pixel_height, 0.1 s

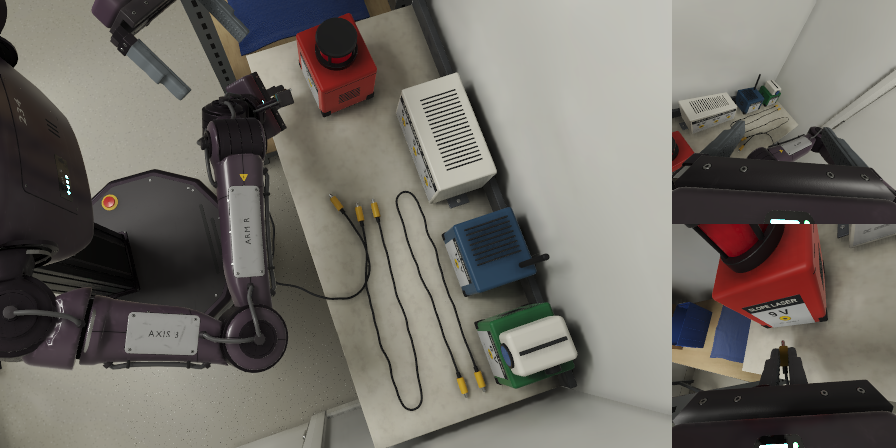R -105 1023 433, 35 75 56, 46 38 -80, 11. L -148 623 311, 68 42 -60, -46 -39 -80, 110. Camera 1082, 0 98 18, 100 0 0

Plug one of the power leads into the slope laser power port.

R284090052501510502489 L208056459
